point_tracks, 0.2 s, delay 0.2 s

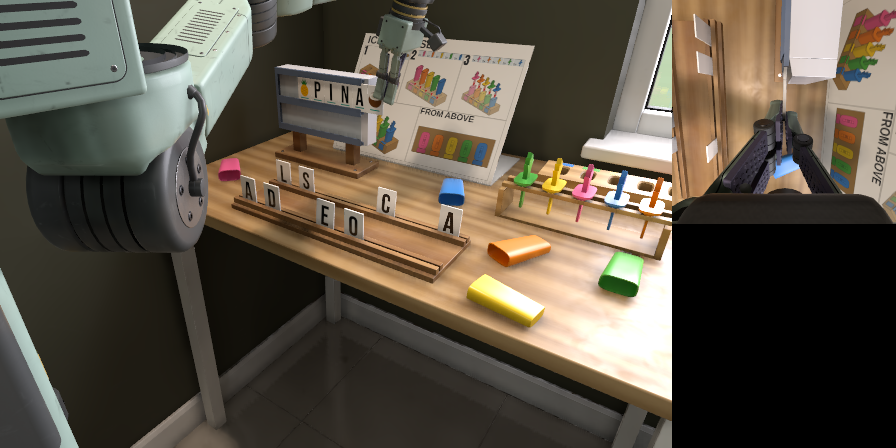R 102 -263 964, -19 78 59, 58 -40 71, 2. Camera 426, -2 -88 -48
0: (402.0, 30.9, 0.893)
1: (382.9, 93.0, 0.956)
2: (388.4, 90.8, 0.972)

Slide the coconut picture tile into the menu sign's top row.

0: (397.0, 30.6, 0.898)
1: (378.6, 92.2, 0.962)
2: (383.6, 90.2, 0.977)
